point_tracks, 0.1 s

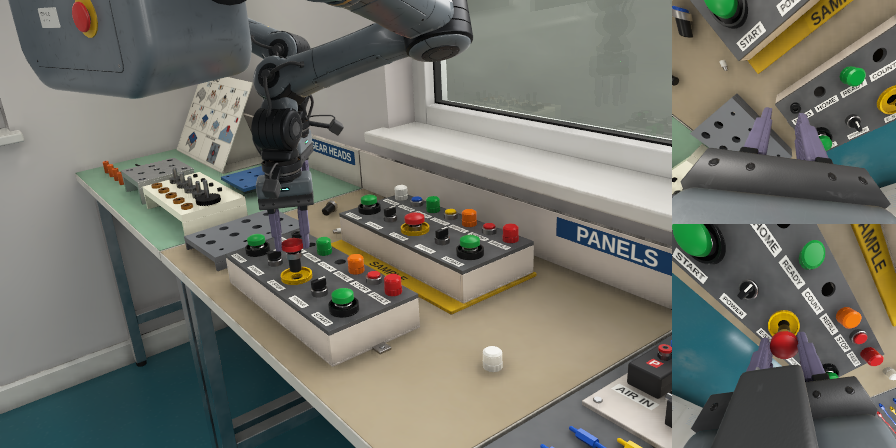R -79 31 1190, 10 92 38, 99 -11 1, 38. L -73 -67 1384, 10 92 38, -22 39 -90, 34. Base. Camera 601, -10 -92 -37
0: (282.7, 176.9, 1.145)
1: (275.0, 241.8, 1.190)
2: (307.0, 238.4, 1.190)
10: (292.9, 135.3, 1.339)
11: (296.4, 195.6, 1.359)
12: (303.3, 186.6, 1.408)
base: (0.000, 0.000, 0.000)

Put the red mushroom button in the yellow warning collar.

0: (282.6, 176.7, 1.145)
1: (277.6, 241.4, 1.190)
2: (304.1, 238.6, 1.190)
